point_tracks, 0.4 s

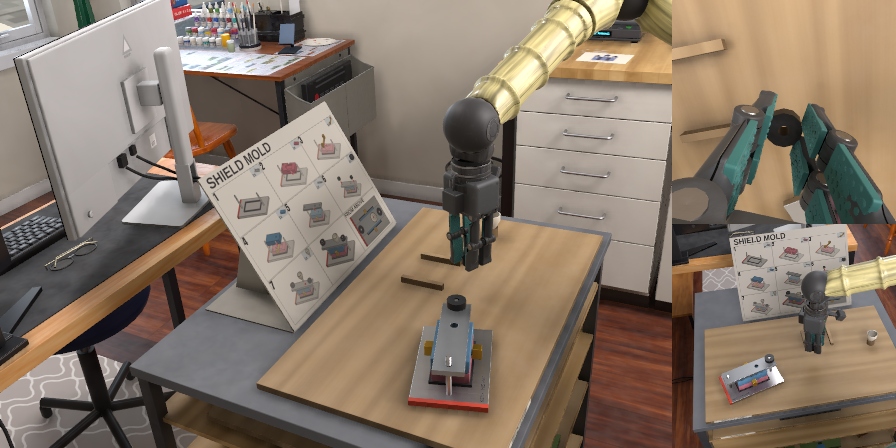R 231 50 1198, 9 89 45, 54 34 -77, 25. Camera 698, -9 -89 -46
0: (469.8, 188.5, 1.144)
1: (460.9, 247.4, 1.215)
2: (478.8, 257.0, 1.181)

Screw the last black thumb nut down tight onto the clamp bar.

0: (466.8, 186.3, 1.078)
1: (460.9, 253.6, 1.135)
2: (473.4, 253.7, 1.131)
